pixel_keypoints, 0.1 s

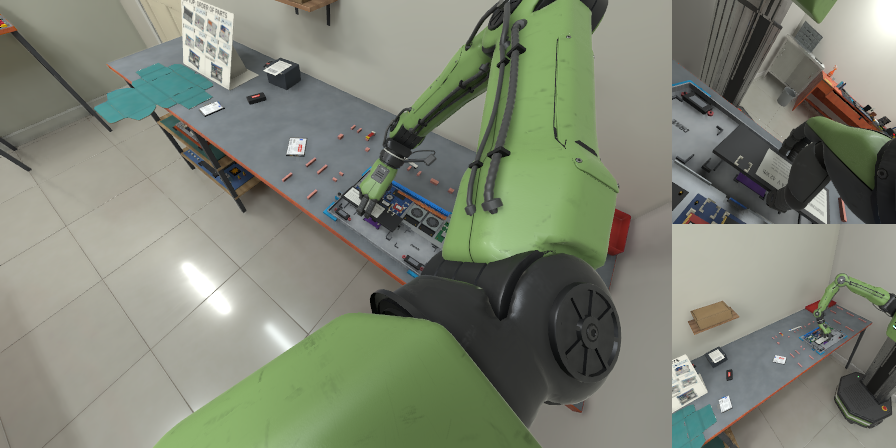R 106 -51 677, -6 49 87, -64 65 -41, 50, tips 15 13 125, 24 78 125, 5 78 125, -10 43 56. Base. Camera 616, 0 -52 -86

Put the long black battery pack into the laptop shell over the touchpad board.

R542443542538472530528489540t500514498i500494500m501493499r500500500 B500500500
